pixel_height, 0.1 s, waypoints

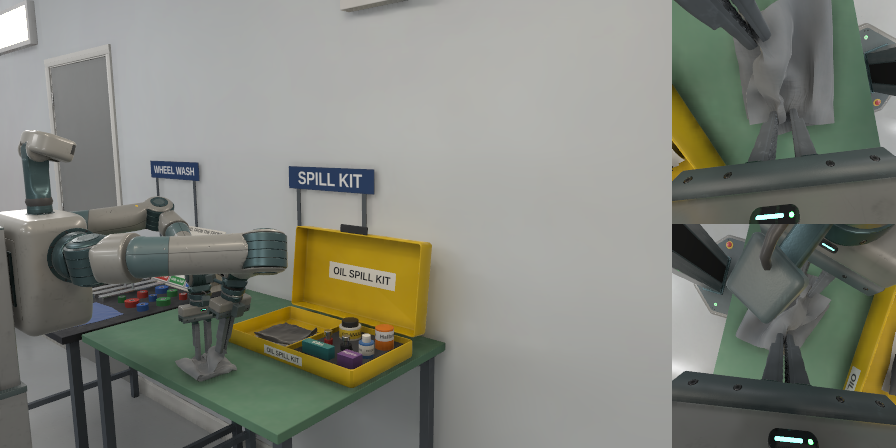R -351 624 1579, -25 96 10, 56 6 83, 4. L -428 681 1663, 1 100 -4, -82 -1 -57, 20. Base. Camera 697, 0 16 99, 100 1 0

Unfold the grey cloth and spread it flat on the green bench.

R220347072500500500496 L203353018501499500506 B500500500
